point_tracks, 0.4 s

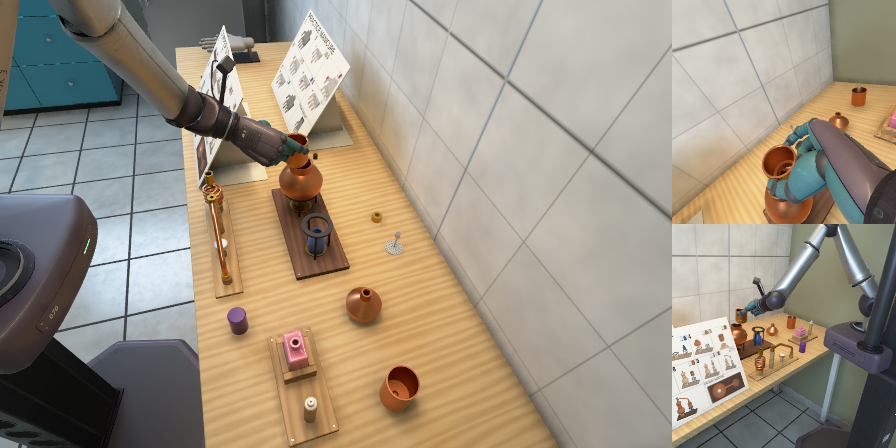R -92 -176 797, 50 -4 87, 74 54 -40, 32, tips 15 15 124, 15 79 125, 7 45 62, -10 44 56, -22 42 50. Base. Camera 724, 8 -66 -75
0: (255.7, 132.8, 0.693)
1: (285.1, 137.3, 0.807)
2: (301.4, 148.0, 0.787)
3: (0.015, 0.015, 0.124)
4: (0.015, 0.079, 0.125)
5: (0.007, 0.045, 0.062)
6: (-0.010, 0.044, 0.056)
7: (-0.022, 0.042, 0.050)
base: (0.000, 0.000, 0.000)

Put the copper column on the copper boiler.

0: (263.3, 134.5, 0.719)
1: (292.9, 139.7, 0.830)
2: (304.2, 147.2, 0.816)
3: (0.016, 0.033, 0.122)
4: (0.017, 0.060, 0.122)
6: (-0.010, 0.043, 0.056)
